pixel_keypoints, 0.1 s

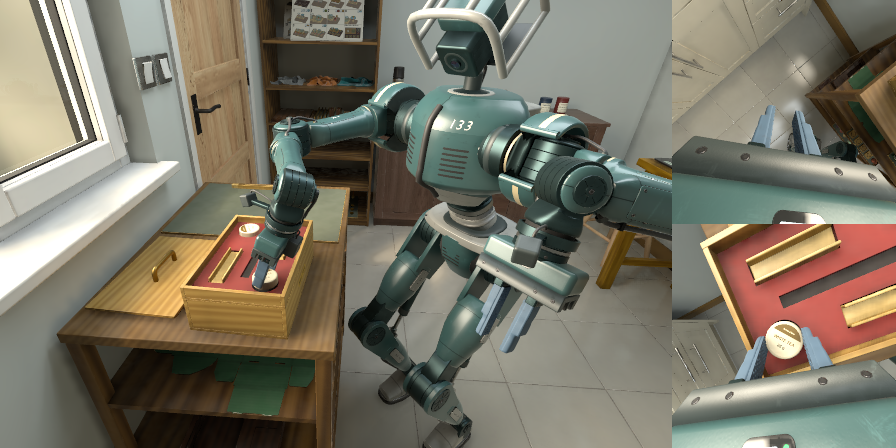R -144 99 752, -35 77 53, 28 -46 84, 48. L 213 145 488, -29 91 28, -56 -40 73, 26. Base. Camera 578, 1 -87 -49

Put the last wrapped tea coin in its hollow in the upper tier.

R444507503422587509435563498 B500500500
